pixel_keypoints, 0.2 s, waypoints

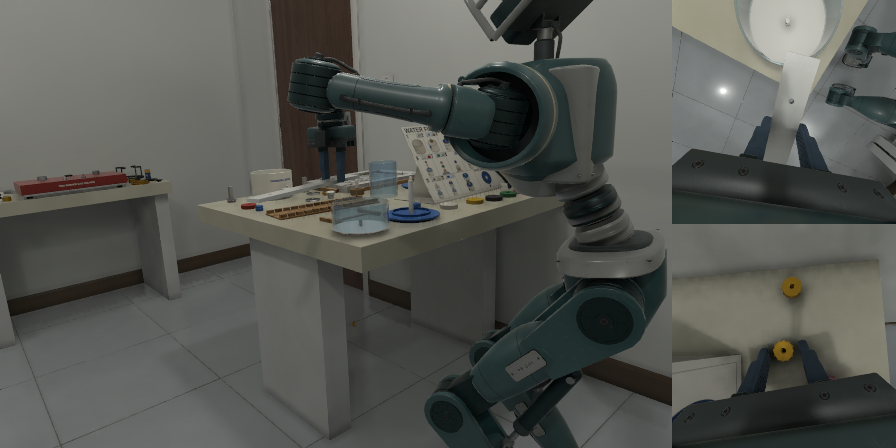R 701 -151 1829, 34 79 51, 76 10 -65, 40. L -6 -114 1145, 5 97 22, 81 9 -58, 35. Base. Camera 1055, -6 -97 -22

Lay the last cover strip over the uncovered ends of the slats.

R673401500675440493681441507 L494354500504429502490428497 B500500500
